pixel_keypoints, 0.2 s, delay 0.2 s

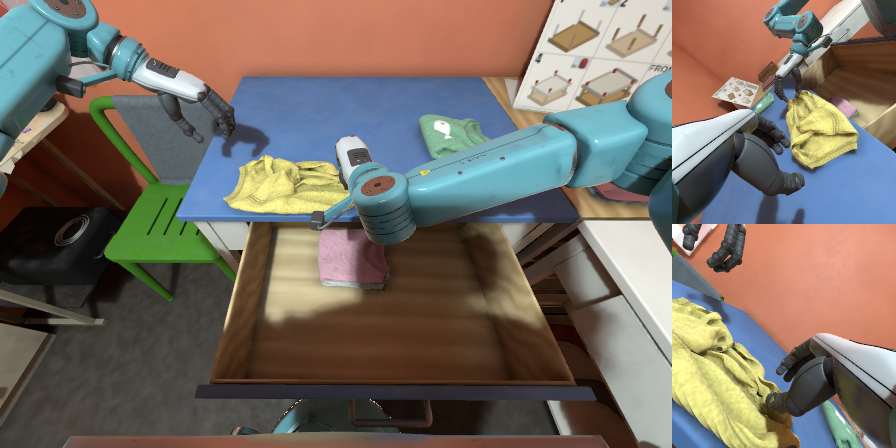R 19 -107 498, -7 7 100, -13 -99 6, 30, tips 15 24 125, 21 69 126, 4 69 125. L -248 -179 485, 14 56 82, -99 13 8, 42, tips 15 -18 124, 22 -76 125, 4 -76 126. Base. Head 0 55. Camera 1181, 0 -57 -82

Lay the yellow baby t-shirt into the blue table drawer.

R543341412531427410520387435t500496500i500505500m500505500 L334269501360370501392361500t500500500i500500500m500500500 E500500
